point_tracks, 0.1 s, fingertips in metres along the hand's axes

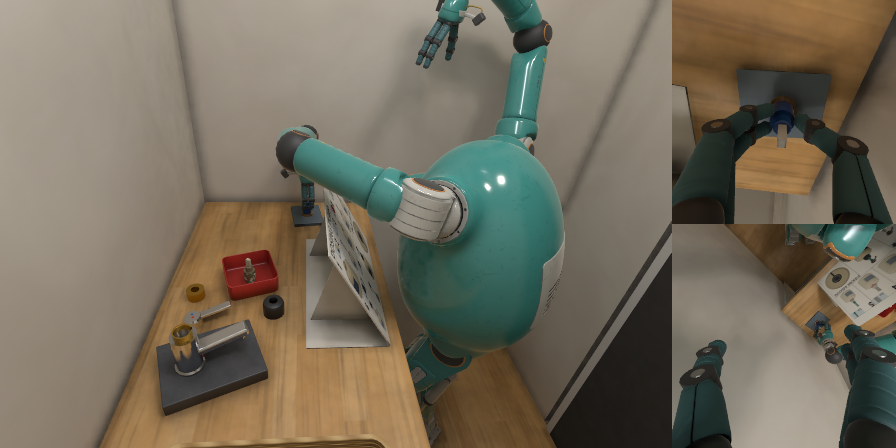R 271 -446 1012, -20 74 64, -64 40 -66, 126, tips 0 -75 146, 12 74 147, -12 74 147. L -101 -72 1286, -5 84 55, -21 -54 81, 22, tips 0 20 146, 12 -18 147, -12 -21 147. Base. Camera 703, 5 -84 -55
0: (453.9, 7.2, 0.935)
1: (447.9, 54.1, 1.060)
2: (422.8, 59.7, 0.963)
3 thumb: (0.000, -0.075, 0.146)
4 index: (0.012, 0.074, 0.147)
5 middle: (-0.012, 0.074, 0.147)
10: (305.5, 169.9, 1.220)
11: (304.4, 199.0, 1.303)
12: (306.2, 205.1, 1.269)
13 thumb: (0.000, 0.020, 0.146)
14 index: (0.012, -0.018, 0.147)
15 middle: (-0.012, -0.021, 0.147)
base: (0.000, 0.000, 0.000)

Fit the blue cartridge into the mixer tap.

0: (453.9, 7.0, 0.935)
1: (447.8, 53.9, 1.060)
2: (422.7, 59.6, 0.963)
10: (305.5, 168.7, 1.218)
11: (304.8, 199.1, 1.294)
12: (305.8, 202.9, 1.273)
13 thumb: (0.000, 0.007, 0.142)
14 index: (0.012, -0.013, 0.145)
15 middle: (-0.012, -0.013, 0.145)
